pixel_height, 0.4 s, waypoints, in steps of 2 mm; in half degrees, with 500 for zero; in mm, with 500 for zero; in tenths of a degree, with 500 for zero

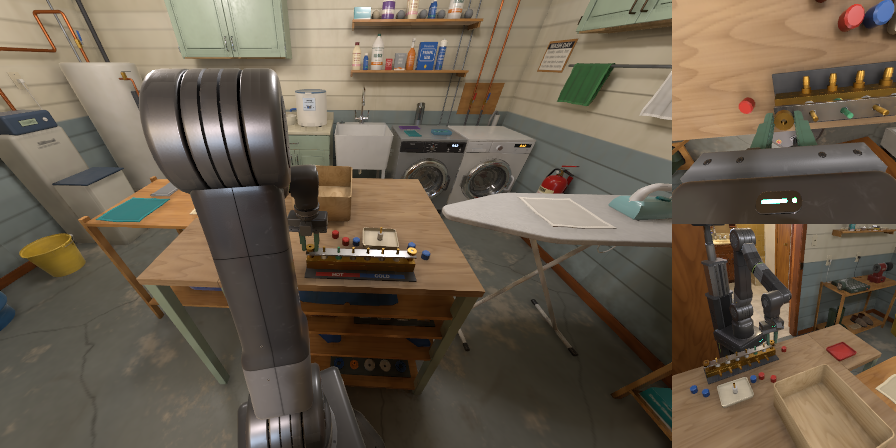R -80 467 529, 0 100 0, 100 0 -6, 28. Base. Camera 1415, 0 58 81, 100 0 0

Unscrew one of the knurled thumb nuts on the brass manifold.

R309245474500513500514 B500500500
